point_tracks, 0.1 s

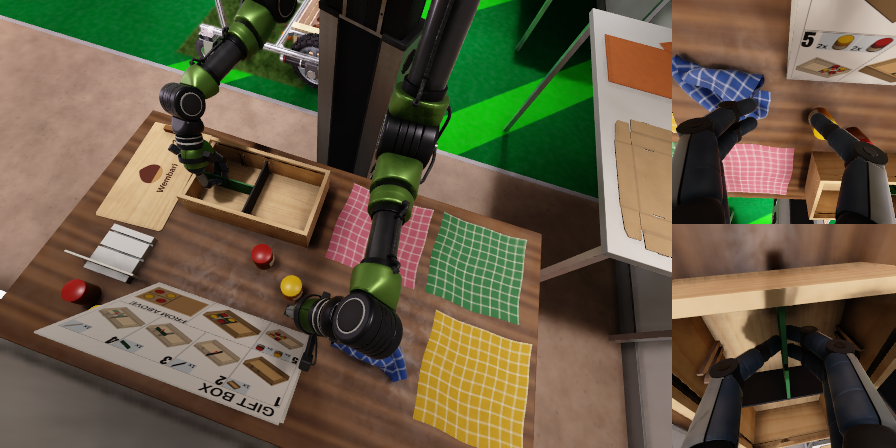R -332 -132 867, 13 35 93, 26 -92 30, 0, tips 0 -9 144, 12 7 146, -12 7 145. L -39 208 628, -7 41 91, -94 -34 8, 59, tips 0 39 145, 12 -37 146, -12 -37 146. Base. Camera 813, 7 -41 -91
0: (195.0, 153.3, 0.756)
1: (217.3, 179.9, 0.864)
2: (220.0, 173.8, 0.870)
3: (0.000, -0.009, 0.144)
4: (0.012, 0.007, 0.146)
5: (-0.012, 0.007, 0.145)
10: (317.4, 315.9, 0.519)
11: (298.6, 316.8, 0.631)
12: (334.2, 330.9, 0.625)
13: (0.000, 0.039, 0.145)
14: (0.012, -0.037, 0.146)
15: (-0.012, -0.037, 0.146)
base: (0.000, 0.000, 0.000)

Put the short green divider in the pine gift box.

0: (195.2, 153.4, 0.756)
1: (217.4, 180.3, 0.864)
2: (220.3, 173.5, 0.871)
3: (0.000, -0.011, 0.144)
4: (0.012, 0.009, 0.146)
5: (-0.012, 0.009, 0.146)
10: (317.3, 316.0, 0.519)
11: (298.4, 316.9, 0.631)
12: (334.3, 331.0, 0.625)
14: (0.012, -0.038, 0.146)
15: (-0.012, -0.038, 0.146)
